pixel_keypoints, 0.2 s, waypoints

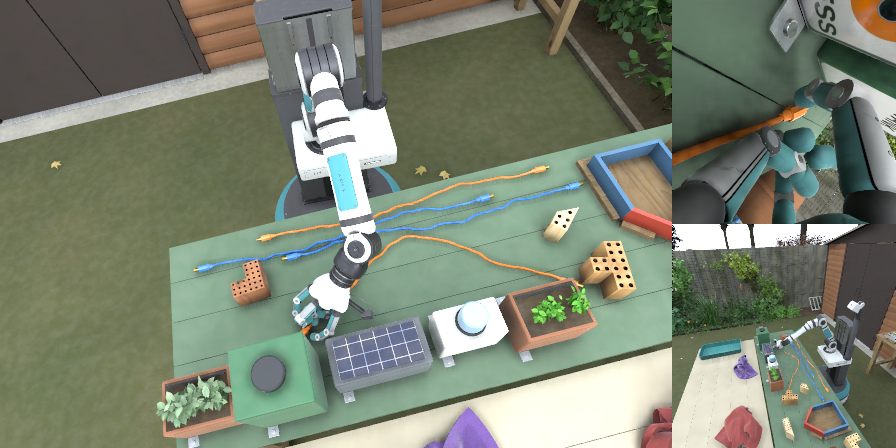R -64 247 1031, -49 79 37, -84 -31 -44, 41, tips 0 30 95, 27 -9 146, 16 22 108, -17 23 147, 16 4 113. Base. Camera 1028, -10 -47 -88

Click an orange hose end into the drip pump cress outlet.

R497597504483653502464647505t500498505i499501500m500501500r500500500l503502494
